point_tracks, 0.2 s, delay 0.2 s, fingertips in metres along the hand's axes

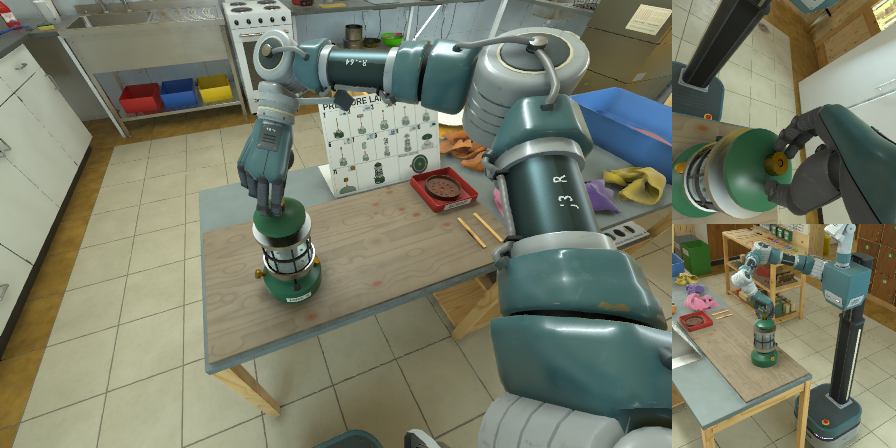R -110 -43 494, -15 64 75, -14 74 -66, 32, tips 15 23 124, 24 70 125, 6 70 125, -10 40 66, -22 39 60. Base. Head -20 48. Camera 622, 0 -67 -74
0: (274.5, 143.6, 0.404)
1: (279.3, 190.5, 0.512)
2: (271.4, 209.7, 0.477)
3 thumb: (0.015, 0.023, 0.124)
4 index: (0.024, 0.070, 0.125)
5 middle: (0.006, 0.070, 0.125)
6 ring: (-0.010, 0.040, 0.066)
7 little: (-0.022, 0.039, 0.060)
base: (0.000, 0.000, 0.000)
head: (-0.348, 0.836)

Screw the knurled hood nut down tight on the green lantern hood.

0: (274.5, 144.7, 0.403)
1: (278.7, 193.6, 0.506)
2: (272.5, 208.5, 0.480)
3 thumb: (0.015, 0.032, 0.124)
4 index: (0.024, 0.062, 0.125)
5 middle: (0.006, 0.062, 0.125)
7 little: (-0.021, 0.040, 0.060)
